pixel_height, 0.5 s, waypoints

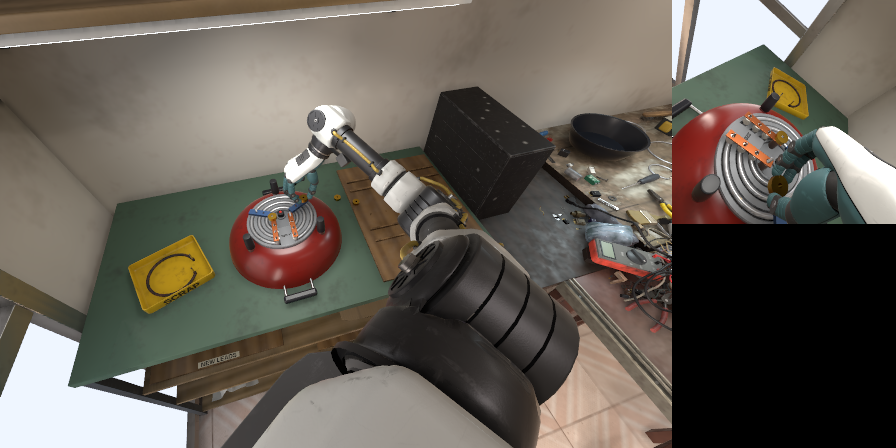R -92 556 547, 0 100 0, -95 0 -32, 17, tips 16 30 125, 24 61 125, 7 63 125, -10 43 55, -22 42 51. Base. Head -51 51. Camera 732, 0 78 63, 100 0 0

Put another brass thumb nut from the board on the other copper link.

R289202171500456500485t501511497i499495499m500495498r500500500l500500500 B500500500
